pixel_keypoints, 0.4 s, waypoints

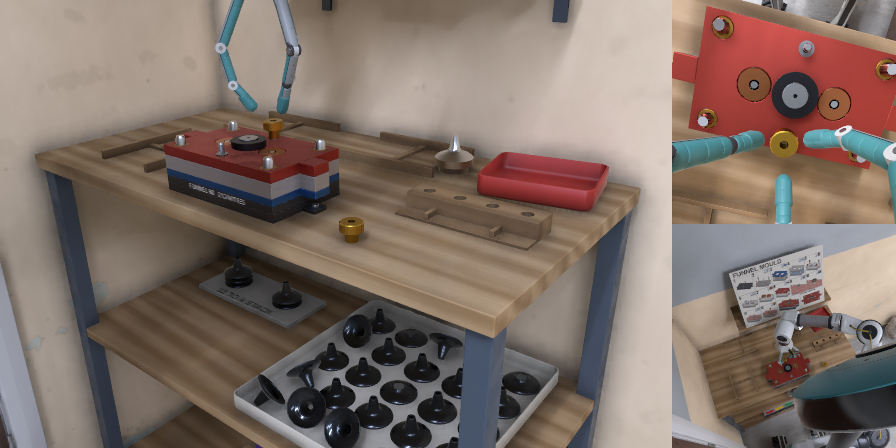R -88 -169 888, 2 92 39, -56 -32 77, 40, tips 0 -26 199, 23 13 200, -23 13 200. Base. Camera 311, -2 -92 -39

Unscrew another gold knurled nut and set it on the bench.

R431213513444352513431339512t500500500i500500500m500500500 B500500500
